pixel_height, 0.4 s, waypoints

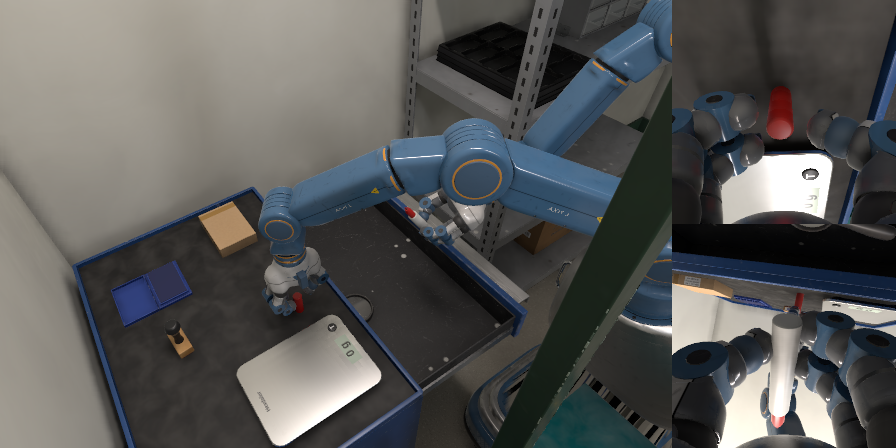R 148 687 667, -84 51 -20, 32 15 -94, 12, tips 0 -17 115, 15 17 117, -15 17 117. L -119 746 550, 0 100 0, 84 0 54, 28, tips 0 26 108, 15 -25 110, -16 -25 109. Camera 902, -4 71 70, 100 6 0

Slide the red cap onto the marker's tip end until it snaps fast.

R427224216500500500488t500518488i500485492m500485491 L298297143500500500497t500498500i500502500m500501500
